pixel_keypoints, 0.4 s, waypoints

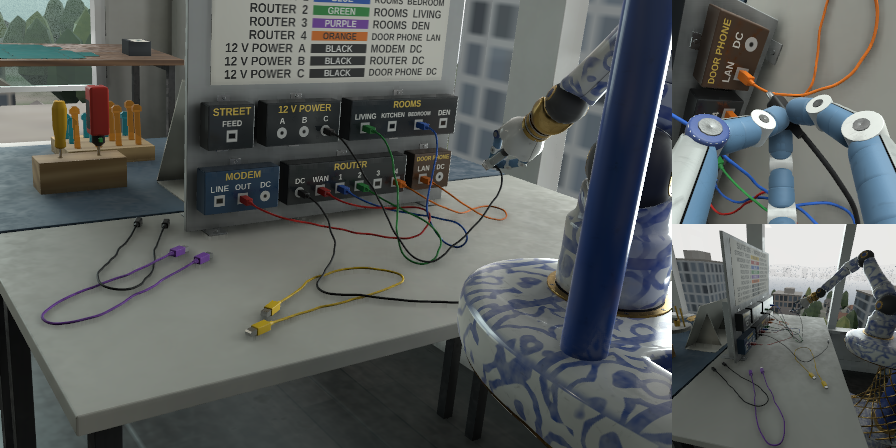R 326 -130 1579, -33 34 88, 18 94 -29, 3, tips 0 -5 144, 11 4 146, -12 4 146. Base. Camera 1315, 7 -95 -32

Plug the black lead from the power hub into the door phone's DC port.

R665393570628415562631433563t500512493i475490483m524489483 B500500500
